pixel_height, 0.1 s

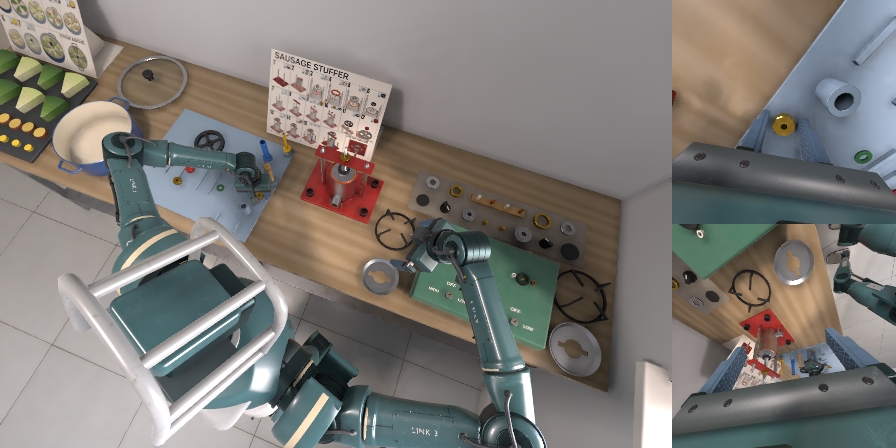R 191 755 238, -27 91 33, -62 10 -78, 110. L -254 1056 508, 0 100 -1, -100 0 -2, 40. Base. Camera 1081, 2 93 36, 100 -2 0

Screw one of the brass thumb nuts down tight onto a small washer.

R409243326 L258195023500500500500 B500500500
